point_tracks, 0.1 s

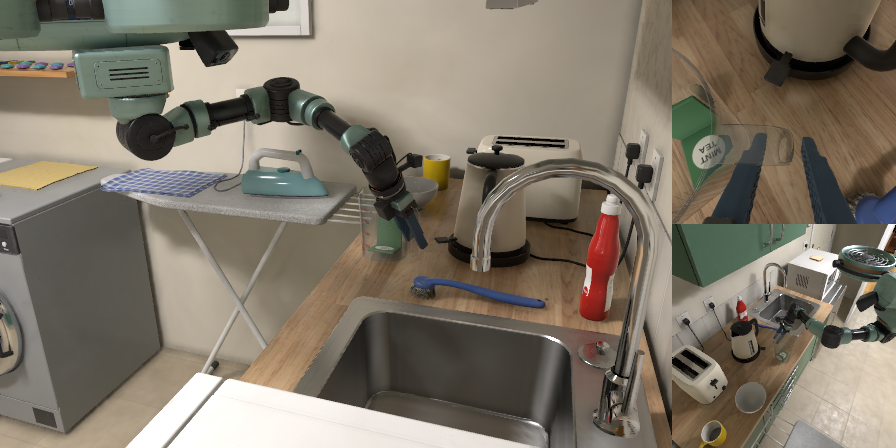R 166 31 1182, 42 68 60, 54 34 -77, 34. Camera 1447, -2 -93 -37
0: (393.5, 197.5, 1.110)
1: (405.7, 233.4, 1.203)
2: (422.6, 242.6, 1.161)

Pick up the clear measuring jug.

0: (393.5, 197.2, 1.110)
1: (405.8, 233.3, 1.202)
2: (422.6, 242.4, 1.161)
